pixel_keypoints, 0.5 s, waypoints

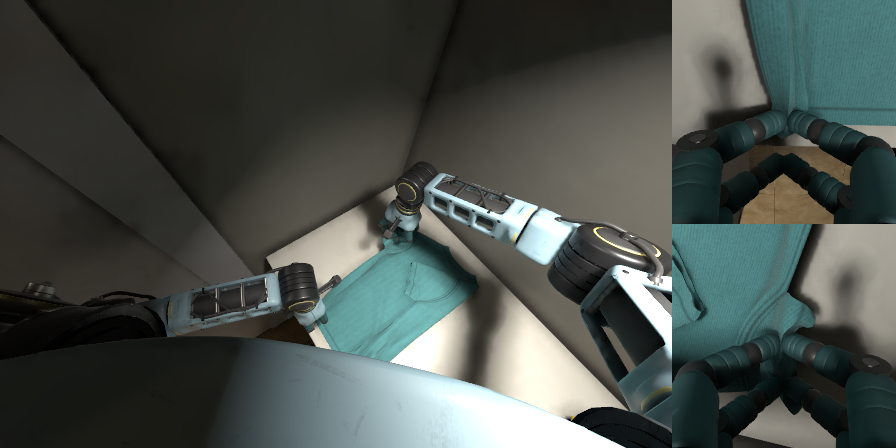R 168 23 734, 0 49 87, -82 -50 29, 0, tips 18 -9 128, 19 6 127, -19 7 128, -19 -8 128. L -66 221 658, 0 50 87, 56 72 -41, 0, tips 18 9 127, 19 -6 127, -19 -5 127, -19 5 127. Base. Camera 717, 0 -50 -87

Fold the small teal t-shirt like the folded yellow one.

R582485436575525441566515448t500520489i500472481m500470479r500532477 L472622468479644473474633473t500481489i500528481m500527481r500473481
